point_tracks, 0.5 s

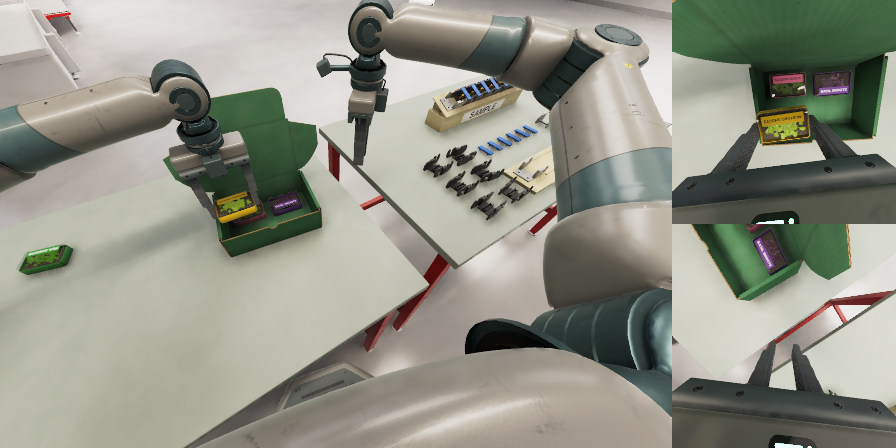R 60 -173 611, 0 61 79, 23 -77 60, 30. L -240 -44 577, -1 62 79, 89 -35 29, 87. Base. Camera 554, 0 -61 -79
0: (363.2, 106.9, 0.517)
1: (357.2, 160.3, 0.596)
2: (360.6, 148.4, 0.626)
10: (214.8, 163.5, 0.483)
11: (256.3, 197.0, 0.593)
12: (210.7, 212.0, 0.562)
base: (0.000, 0.000, 0.000)

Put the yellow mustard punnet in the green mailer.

0: (363.6, 107.0, 0.517)
1: (357.5, 160.3, 0.597)
2: (360.9, 148.5, 0.626)
10: (274.2, 153.3, 0.513)
11: (302.9, 187.8, 0.621)
12: (262.8, 199.4, 0.595)
